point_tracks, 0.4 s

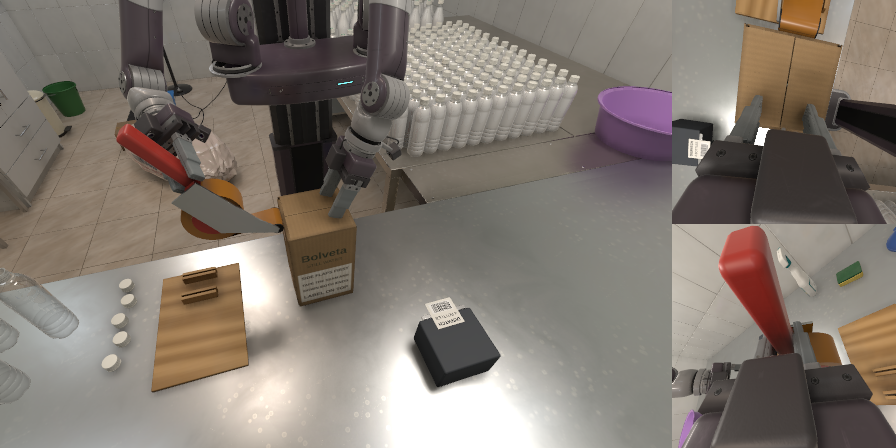R -243 -73 529, 49 82 -30, -79 57 25, 27. L -8 -47 663, -40 73 56, -28 -67 68, 60. Base. Camera 690, -1 -71 -71
0: (161.4, 125.0, 0.565)
1: (195.7, 169.7, 0.523)
2: (176.4, 186.9, 0.535)
10: (356.7, 149.6, 0.597)
11: (326.0, 188.2, 0.691)
12: (336.6, 212.5, 0.636)
base: (0.000, 0.000, 0.000)

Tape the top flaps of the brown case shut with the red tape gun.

0: (164.2, 112.2, 0.552)
1: (193.3, 162.6, 0.513)
2: (184.6, 170.1, 0.518)
10: (356.5, 150.9, 0.600)
11: (325.9, 188.9, 0.694)
12: (336.6, 213.5, 0.639)
